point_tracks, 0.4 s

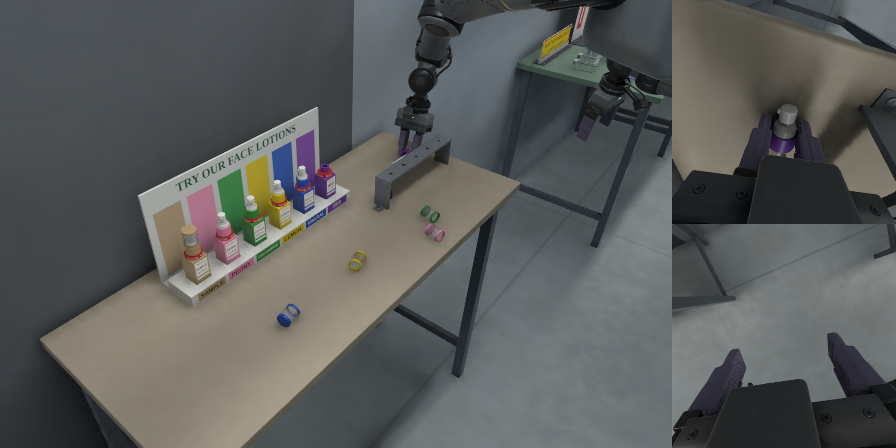R 699 -261 1462, -2 66 75, 79 -46 42, 94. L 205 -203 1547, -14 89 43, 81 35 -47, 29. Base. Camera 1611, 0 -80 -60
0: (611.1, 88.9, 1.372)
1: (580.9, 134.7, 1.438)
2: (605.5, 118.5, 1.485)
10: (415.4, 110.8, 1.496)
11: (414.3, 154.5, 1.535)
12: (399.4, 149.5, 1.558)
base: (0.000, 0.000, 0.000)

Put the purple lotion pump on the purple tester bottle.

10: (413.3, 102.5, 1.470)
11: (412.2, 146.3, 1.516)
12: (400.0, 142.5, 1.534)
